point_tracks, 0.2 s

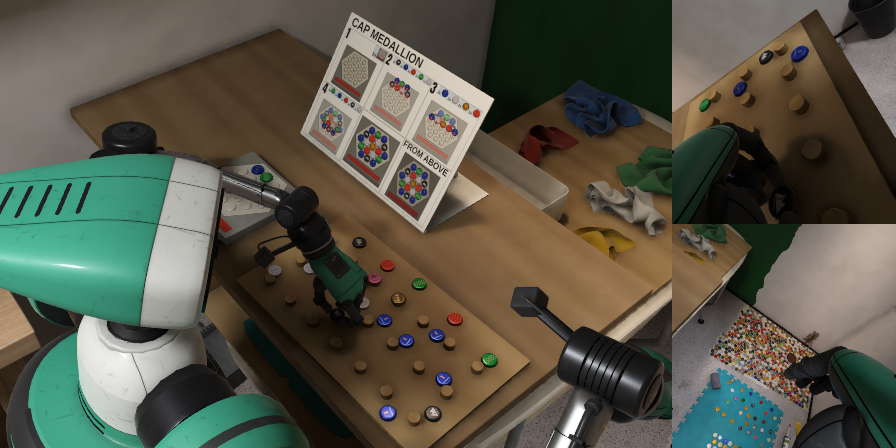R 296 206 775, 0 71 70, 82 -40 41, 96, tips 15 -12 123, 21 106 124, 4 106 125, -13 107 122, -28 104 102. L 2 166 1302, -2 70 71, -76 -47 44, 13, tips 17 -27 106, 18 -65 108, 7 -44 69, -10 -40 61, -21 -40 55. Base. Camera 1914, 0 -71 -70
0: (648.6, 350.4, 0.691)
1: (576.9, 446.2, 0.751)
2: (649.4, 390.1, 0.799)
3: (0.015, -0.012, 0.123)
4: (0.021, 0.106, 0.124)
5: (0.004, 0.106, 0.125)
6: (-0.013, 0.107, 0.122)
7: (-0.028, 0.104, 0.102)
10: (337.5, 272.4, 1.216)
11: (329.2, 311.8, 1.309)
12: (343.3, 321.4, 1.294)
13: (0.017, -0.027, 0.106)
14: (0.018, -0.065, 0.108)
15: (0.007, -0.044, 0.069)
16: (-0.010, -0.040, 0.061)
17: (-0.021, -0.040, 0.055)
base: (0.000, 0.000, 0.000)

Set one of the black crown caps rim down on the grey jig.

0: (648.3, 350.2, 0.691)
1: (576.6, 446.0, 0.751)
2: (649.2, 390.0, 0.799)
10: (328.1, 262.0, 1.227)
11: (321.2, 302.3, 1.318)
12: (333.6, 310.7, 1.305)
13: (0.017, -0.029, 0.105)
14: (0.019, -0.061, 0.107)
15: (0.007, -0.044, 0.067)
16: (-0.010, -0.041, 0.060)
17: (-0.021, -0.041, 0.055)
